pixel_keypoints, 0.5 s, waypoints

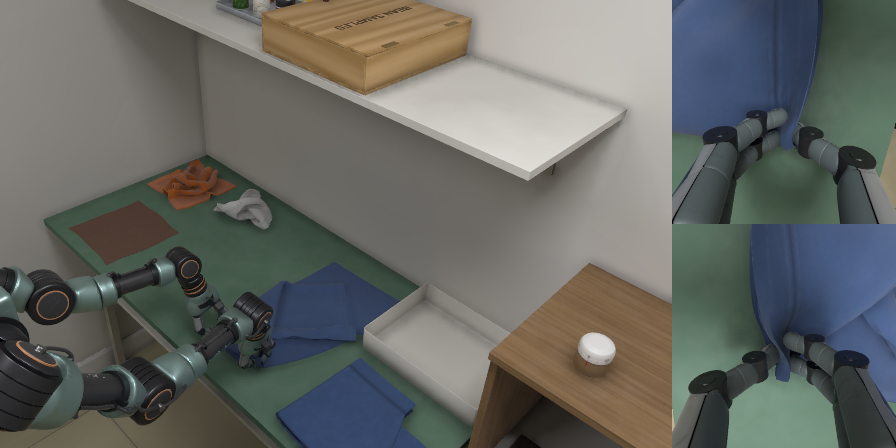R -198 338 1613, -6 61 79, 65 -58 49, 3, tips 0 -11 144, 12 7 147, -12 9 146. L -310 278 1691, 25 78 58, -65 58 -50, 0, tips 0 10 145, 12 -5 147, -12 -8 146. Base. Camera 1243, 4 -81 -58

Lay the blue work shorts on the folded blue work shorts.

R426566436421615437426610435t500528483i500475486m500477488 L367509443378572440384565441t500470482i500524485m500524487 B500500500
